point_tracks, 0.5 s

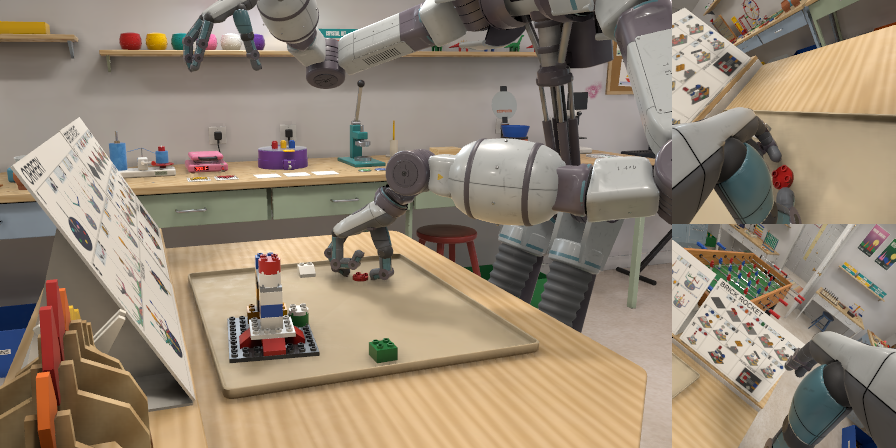R -247 -360 1434, 1 97 22, -90 10 -42, 119, tips 21 -14 152, 30 130 154, 6 130 155. L 46 108 1267, 1 97 22, 91 8 -41, 25, tips 24 -27 133, 25 -90 135, 9 -55 93. Camera 390, -1 -98 -22
0: (222.2, 5.8, 1.408)
1: (254.3, 62.2, 1.463)
2: (193.7, 62.0, 1.405)
3: (0.021, -0.014, 0.152)
4: (0.030, 0.130, 0.154)
5: (0.006, 0.130, 0.155)
10: (358.1, 218.4, 1.240)
11: (368.7, 279.1, 1.258)
12: (347.8, 276.4, 1.276)
13: (0.024, -0.027, 0.133)
14: (0.025, -0.090, 0.135)
15: (0.009, -0.055, 0.093)

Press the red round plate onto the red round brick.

0: (222.1, 5.8, 1.408)
1: (254.3, 62.3, 1.463)
2: (193.7, 62.1, 1.405)
10: (358.2, 218.7, 1.240)
11: (366.8, 279.1, 1.259)
12: (349.8, 276.9, 1.274)
13: (0.024, -0.032, 0.133)
14: (0.026, -0.082, 0.135)
15: (0.008, -0.055, 0.093)
